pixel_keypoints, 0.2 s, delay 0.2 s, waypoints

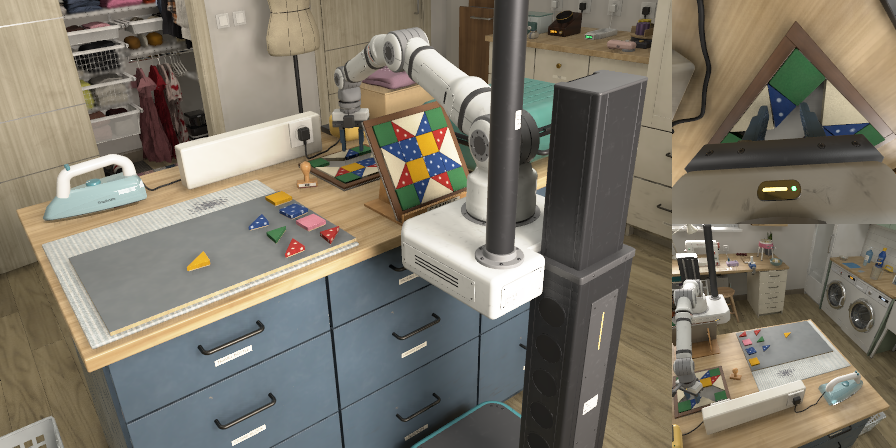R 54 -246 1945, 8 89 44, 98 2 -20, 45. Base. Camera 683, -8 -89 -45

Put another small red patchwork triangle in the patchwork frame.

R512324486505378487525378487 B500500500
